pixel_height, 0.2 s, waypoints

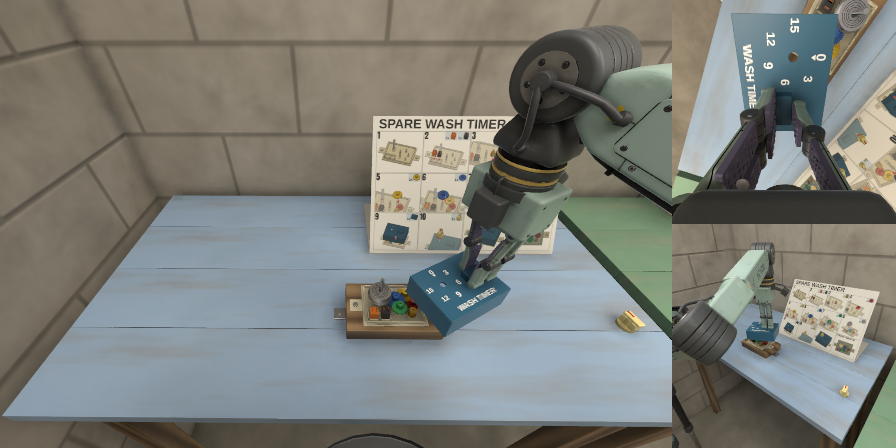R 200 305 261, 0 100 0, -46 0 89, 15. Base. Camera 478, 0 65 76, 100 0 0

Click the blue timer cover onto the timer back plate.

R449258173500537501485 B500500500
